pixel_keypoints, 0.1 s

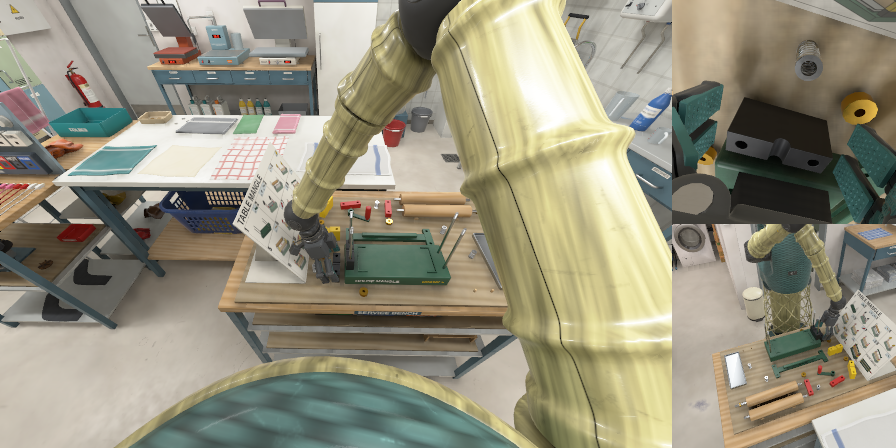R -14 131 766, 33 67 66, 4 -71 70, 104. Base. Camera 684, 0 -70 -71

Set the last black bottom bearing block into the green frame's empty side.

R481524501494576520496544483 B500500500
